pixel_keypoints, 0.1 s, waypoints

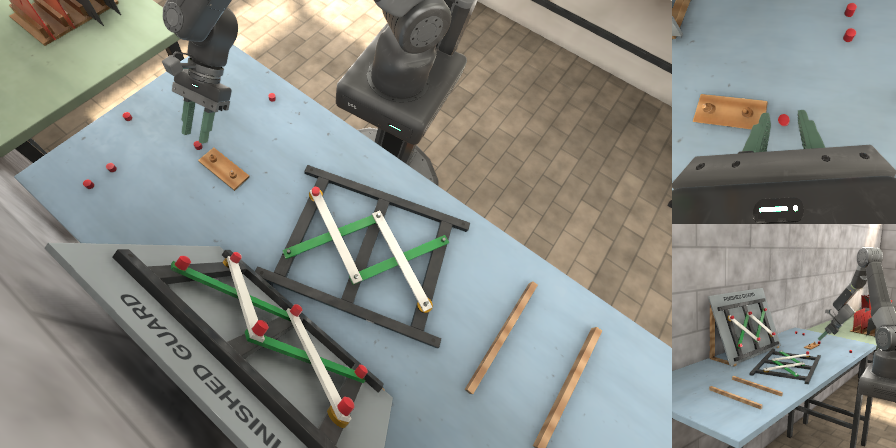R -313 -202 808, -33 81 47, -88 -45 15, 36. Camera 1564, 5 -40 -91

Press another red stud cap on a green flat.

R368294514370380513350365513
